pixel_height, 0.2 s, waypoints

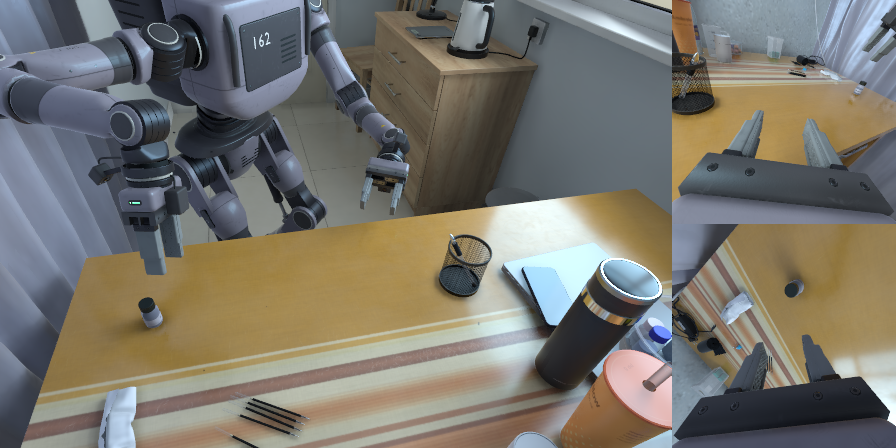R -258 460 430, 4 94 -35, 8 34 94, 50. L 110 548 689, -27 21 -94, -96 -1 27, 56. Camera 624, 2 66 75, 100 -3 0

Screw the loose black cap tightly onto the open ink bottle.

done
